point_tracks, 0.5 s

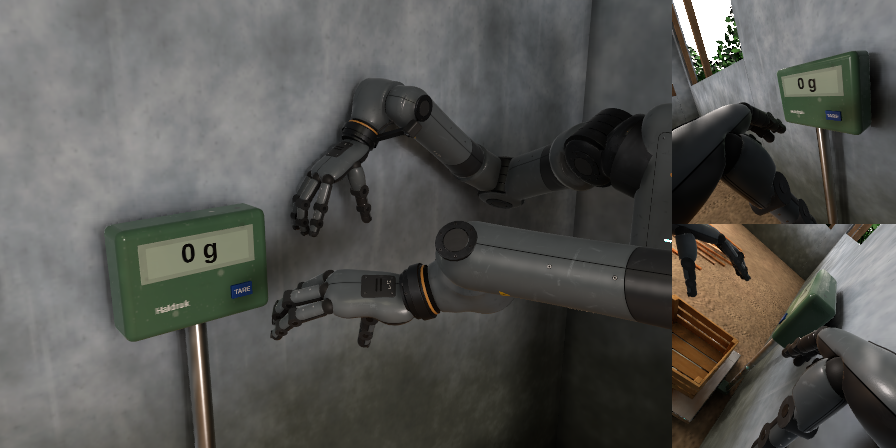R 4 -4 1039, 2 97 25, -80 17 -58, 96, tips 17 -13 122, 29 106 123, 6 107 125, -18 107 121. L -15 131 802, -44 63 64, 89 36 27, 96, tips 17 13 122, 29 -106 123, 6 -107 125, -18 -107 121. Camera 1055, -2 -97 -25
0: (336.4, 149.0, 1.008)
1: (364.5, 215.0, 1.072)
2: (309.1, 226.3, 1.005)
3: (0.017, -0.013, 0.122)
4: (0.029, 0.106, 0.123)
5: (0.006, 0.107, 0.125)
6: (-0.018, 0.107, 0.121)
10: (367.4, 270.2, 0.725)
11: (362.9, 337.9, 0.818)
12: (282.1, 309.7, 0.787)
13: (0.017, 0.013, 0.122)
14: (0.029, -0.106, 0.123)
15: (0.006, -0.107, 0.125)
16: (-0.018, -0.107, 0.121)

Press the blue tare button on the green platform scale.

done
